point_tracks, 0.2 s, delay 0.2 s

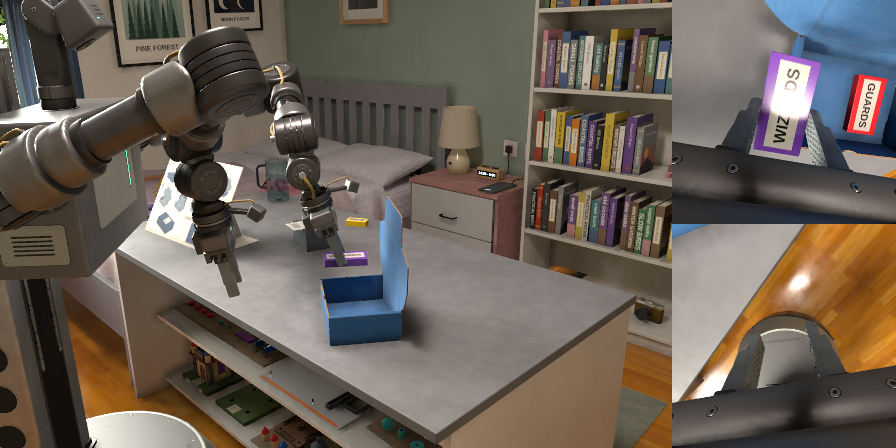R -190 111 1140, 22 90 37, 7 36 -93, 44. L 10 69 1351, 38 87 31, 4 31 -95, 47. Base. Camera 1209, -3 -95 -31
0: (214.4, 224.3, 1.095)
1: (234.4, 274.7, 1.170)
2: (231.6, 290.4, 1.110)
10: (318.6, 206.3, 1.314)
11: (340.3, 259.8, 1.319)
12: (338.7, 248.9, 1.382)
base: (0.000, 0.000, 0.000)

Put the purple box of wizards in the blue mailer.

0: (214.5, 224.2, 1.096)
1: (234.5, 274.5, 1.170)
2: (231.6, 290.2, 1.110)
10: (328.0, 233.0, 1.258)
11: (351.2, 288.0, 1.267)
12: (347.3, 275.9, 1.327)
